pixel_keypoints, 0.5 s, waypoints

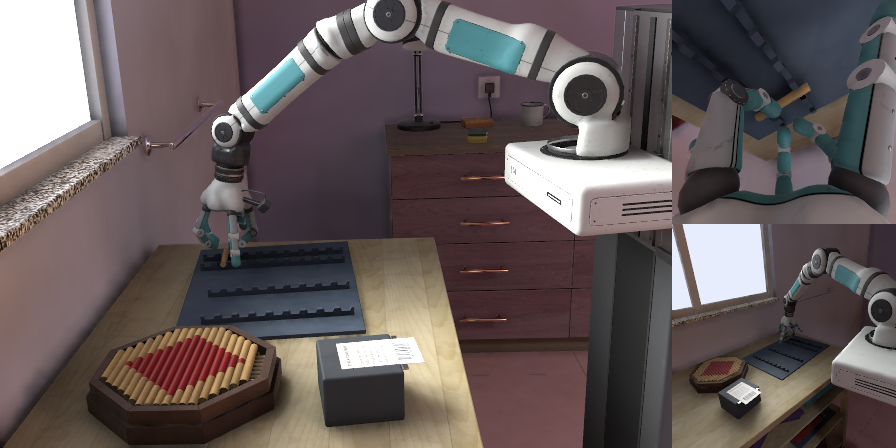R -239 49 1631, -13 94 30, -99 -11 -9, 23, tips 0 -19 133, 110 -35 132, 11 16 133, -12 16 133, -112 -36 129. Base. Camera 588, -4 -95 -31

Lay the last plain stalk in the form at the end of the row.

R392471505t500501500i503499497m500500500r501499500l500500500
